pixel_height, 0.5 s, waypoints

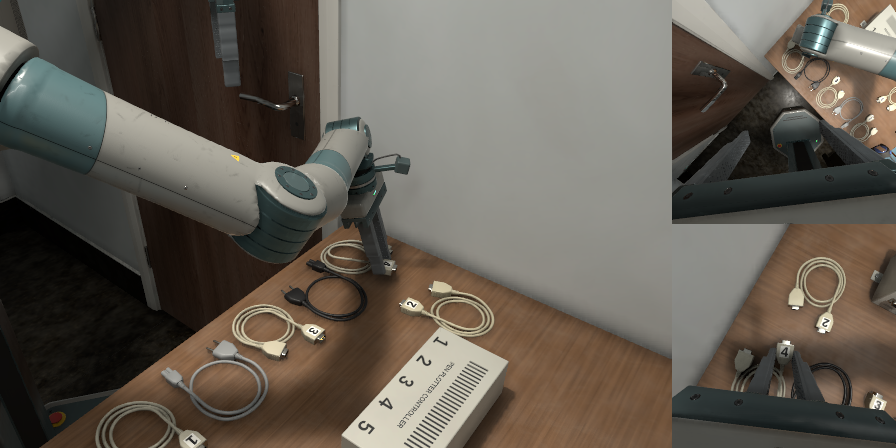R 87 725 921, 26 96 -9, -32 0 -95, 30. L -184 362 998, 0 100 0, 26 0 -96, 128. Camera 763, 0 57 82, 100 0 0

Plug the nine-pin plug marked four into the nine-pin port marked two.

R383225139499514500488 L226063402500500500500
